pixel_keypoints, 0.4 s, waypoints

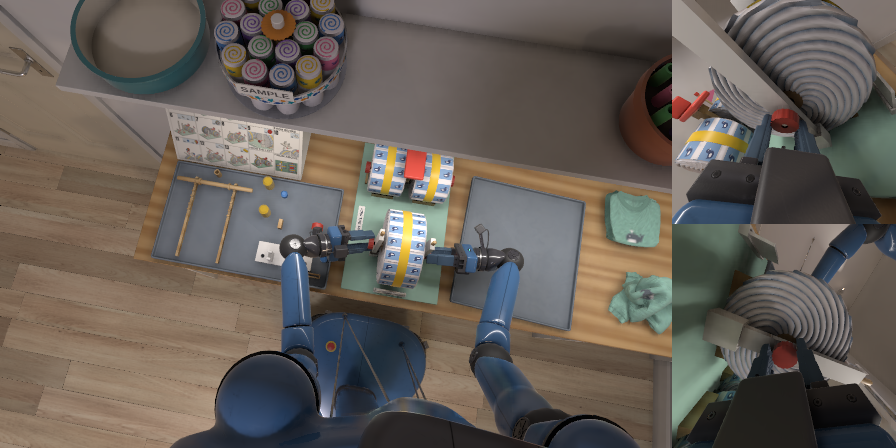R 271 90 1198, -99 -7 8, -10 35 -93, 35. L 94 49 1212, 95 -8 29, -11 81 58, 34. Base. Camera 1312, 0 -22 -98

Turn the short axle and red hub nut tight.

R634550501591541497593549503 L492530501530532499533514502 B500500500
